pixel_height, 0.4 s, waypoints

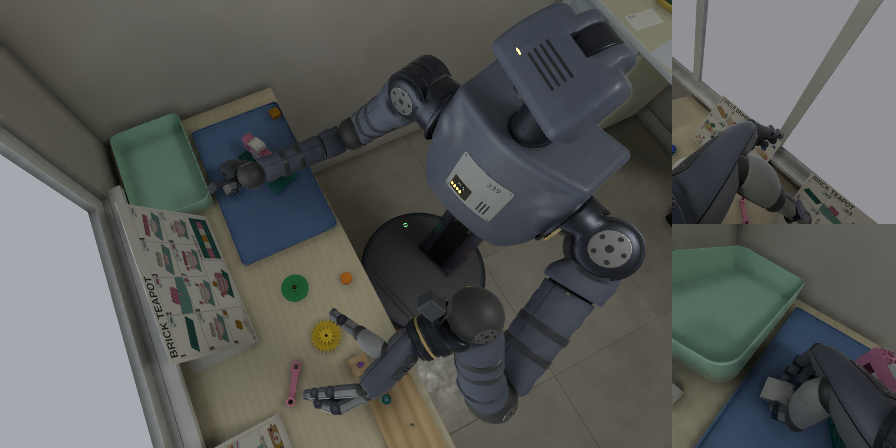R -332 1139 562, -21 97 -12, -49 0 87, 14, tips 15 26 124, 16 67 125, 6 43 71, -10 40 63, -21 39 56. L -17 618 31, -84 48 27, 29 -4 96, 96, tips 15 12 123, 21 -106 124, 4 -106 125, -13 -107 122, -28 -104 102. Base. Camera 1160, 0 93 36, 100 0 0

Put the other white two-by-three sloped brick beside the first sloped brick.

R229183040500499500486t500515496i501486496m500500495r500500495l500501496 L324353542 B500500500
